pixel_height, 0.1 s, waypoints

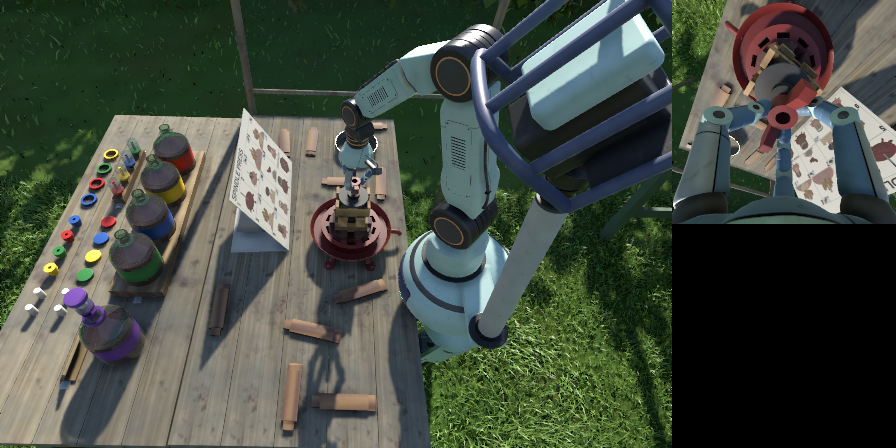R 75 887 841, 0 100 0, -99 0 -10, 26, tips 0 -23 145, 19 9 145, -16 9 144. Base. Camera 1165, 2 79 61, 100 -3 0

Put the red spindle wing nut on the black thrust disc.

R353181278499598502485t500523488i475481482m521487487 B500500500
